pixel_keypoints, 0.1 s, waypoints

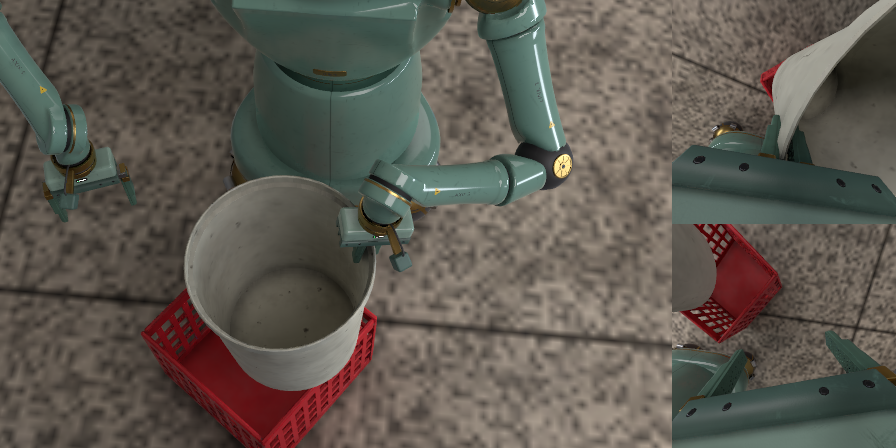R -418 -32 1516, 4 55 83, -96 25 -11, 110. L 45 50 1430, -16 49 86, -98 5 -21, 10. Camera 1889, 0 -44 -90

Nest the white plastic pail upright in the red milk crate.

R244409500300457500226485500 L518483502496538501508537500
